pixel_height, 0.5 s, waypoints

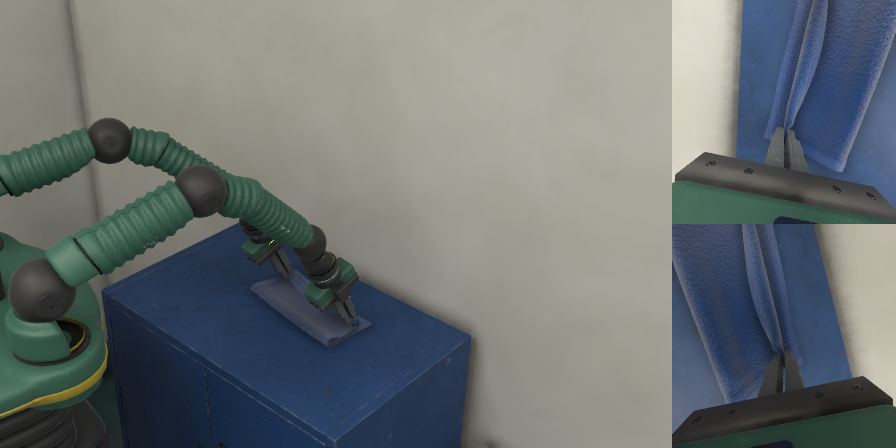R 38 1173 1632, 33 90 27, 70 -43 58, 6. L -109 1171 1809, 33 90 27, -70 43 -57, 5. Camera 1202, 0 50 87, 100 -1 0

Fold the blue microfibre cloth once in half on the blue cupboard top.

R347315031500500500499 L285272030500500500496
